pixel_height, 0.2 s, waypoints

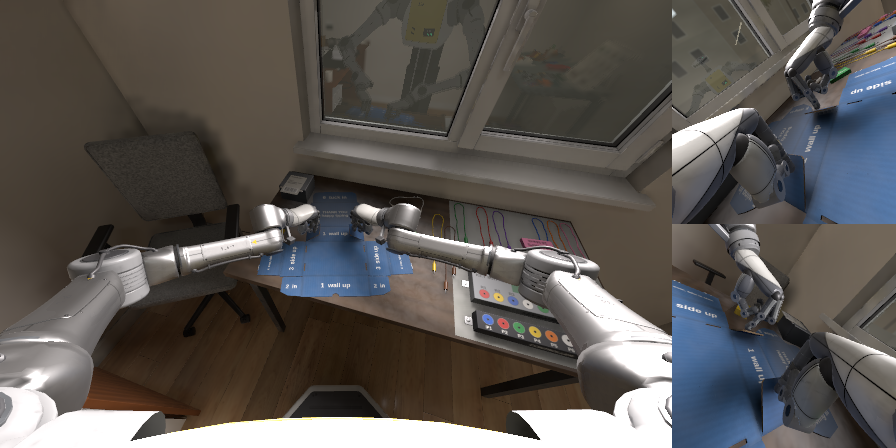R 70 660 553, -21 96 20, -69 -29 66, 0, tips 22 47 87, 19 48 133, 7 47 81, -11 43 72. L -76 660 552, 21 96 20, -68 29 -67, 0, tips 23 -48 87, 21 -41 130, 7 -47 81, -11 -44 71. Base. Head 0 49. Camera 705, 0 75 66, 100 0 0

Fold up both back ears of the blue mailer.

R359225073500519500500t500501500i499502501m500500500r500500500 L309225075501481500500t500500500i500499501m500500501r500500500 B500500500 E500500
